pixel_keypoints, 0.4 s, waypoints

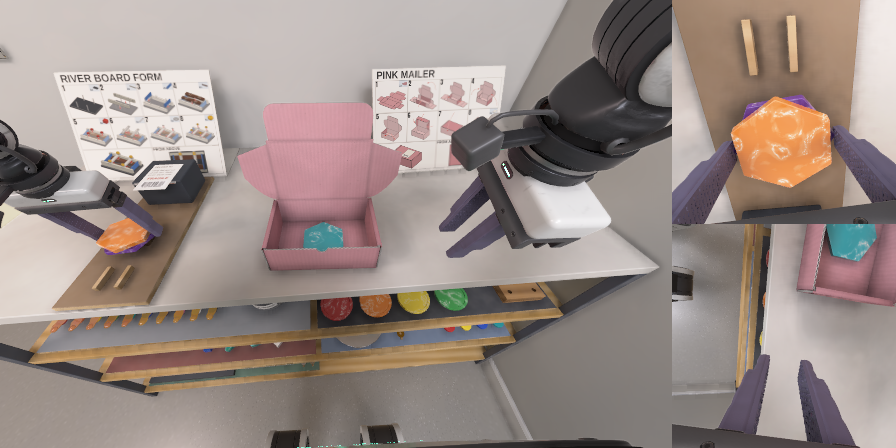R 178 21 339, -1 47 88, -4 -88 47, 32. L -460 18 495, -3 50 86, -99 10 -10, 106. Base. Camera 420, 0 -70 -72

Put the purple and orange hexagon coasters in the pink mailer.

R671448497 L254430401285492427331486418 B500500500
